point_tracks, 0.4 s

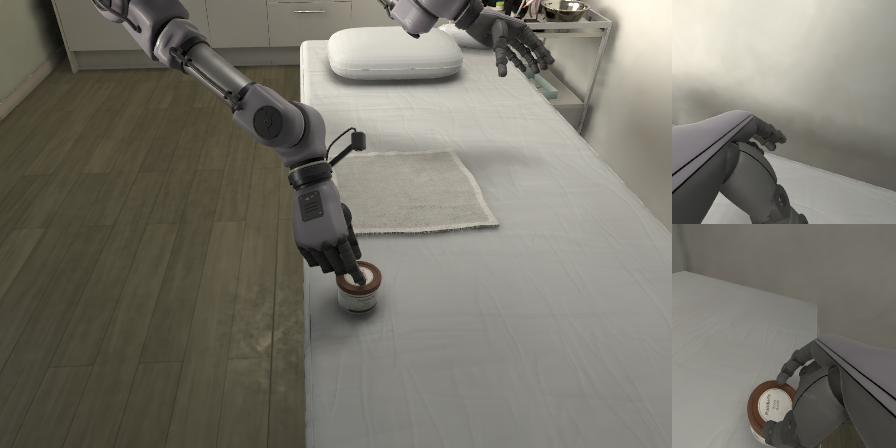R 29 63 814, 40 73 56, -4 62 -78, 28, tips 15 17 124, 23 76 125, 5 43 74, -11 40 66, -27 37 60. L 371 -310 1060, 36 92 -14, -87 28 -41, 96, tips 15 12 123, 26 -105 124, 5 -106 125, -16 -106 122, -40 -102 103. Base. Camera 603, 0 -81 -59
0: (321.3, 205.3, 0.747)
1: (354.3, 254.3, 0.833)
2: (353.9, 275.9, 0.795)
3: (0.015, 0.017, 0.124)
4: (0.023, 0.076, 0.125)
5: (0.005, 0.043, 0.074)
6: (-0.011, 0.040, 0.066)
7: (-0.027, 0.037, 0.060)
10: (498.8, 12.2, 1.077)
11: (501.6, 70.0, 1.036)
12: (544.4, 60.5, 1.084)
13: (0.015, 0.012, 0.123)
14: (0.026, -0.105, 0.124)
15: (0.005, -0.106, 0.125)
16: (-0.016, -0.106, 0.122)
17: (-0.040, -0.102, 0.103)
base: (0.000, 0.000, 0.000)

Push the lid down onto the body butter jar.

0: (318.9, 213.8, 0.755)
1: (351.8, 261.5, 0.841)
2: (351.3, 283.2, 0.803)
4: (0.024, 0.076, 0.125)
5: (0.005, 0.043, 0.075)
6: (-0.011, 0.040, 0.067)
10: (498.8, 12.3, 1.077)
11: (501.6, 70.1, 1.036)
12: (544.4, 60.7, 1.084)
